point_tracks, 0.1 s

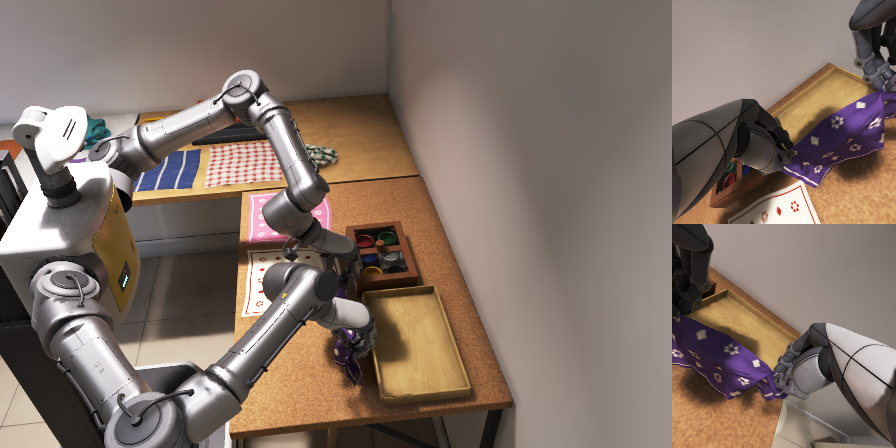R 34 245 1112, 5 78 63, 99 -10 4, 0, tips 18 45 133, 25 59 135, 7 59 134, -11 55 131. L 13 134 1249, 5 78 63, -99 10 -4, 0, tips 18 -47 132, 24 -62 134, 7 -60 135, -12 -58 131. Base. Camera 1805, -4 -78 -63
0: (349.4, 302.6, 1.036)
1: (346.7, 343.4, 1.111)
2: (356.4, 342.4, 1.112)
3: (0.018, 0.045, 0.133)
4: (0.025, 0.059, 0.135)
5: (0.007, 0.059, 0.134)
6: (-0.011, 0.055, 0.131)
10: (338.3, 241.7, 1.174)
11: (336.5, 281.7, 1.249)
12: (345.2, 280.8, 1.249)
13: (0.018, -0.047, 0.132)
14: (0.024, -0.062, 0.134)
15: (0.007, -0.060, 0.135)
16: (-0.012, -0.058, 0.131)
base: (0.000, 0.000, 0.000)

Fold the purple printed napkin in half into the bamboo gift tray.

0: (356.6, 305.4, 1.043)
1: (353.4, 345.8, 1.118)
2: (363.3, 344.7, 1.119)
3: (0.018, 0.051, 0.131)
4: (0.023, 0.056, 0.133)
10: (345.0, 244.7, 1.182)
11: (343.0, 284.3, 1.256)
12: (351.6, 283.4, 1.257)
13: (0.018, -0.050, 0.131)
14: (0.024, -0.060, 0.133)
15: (0.007, -0.059, 0.134)
16: (-0.012, -0.059, 0.131)
